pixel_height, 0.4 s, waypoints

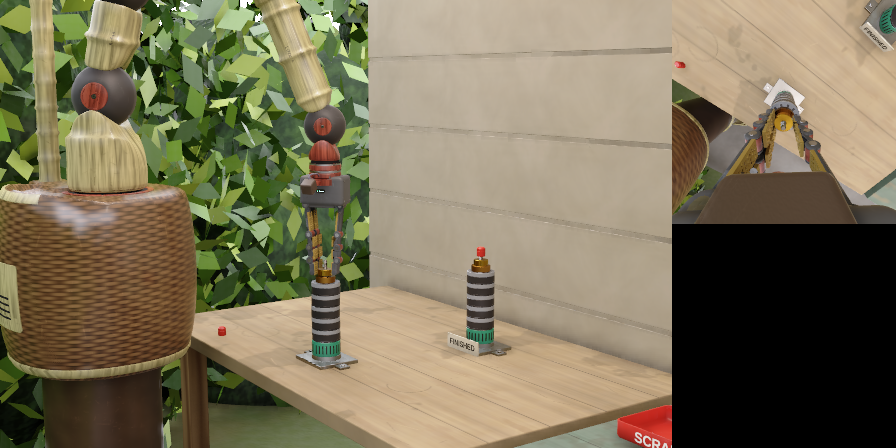R -25 379 1937, -1 100 0, 94 1 -35, 27. Base. Camera 581, 0 15 99, 100 1 0

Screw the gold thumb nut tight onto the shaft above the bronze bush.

R325263201500602501494 B500500500
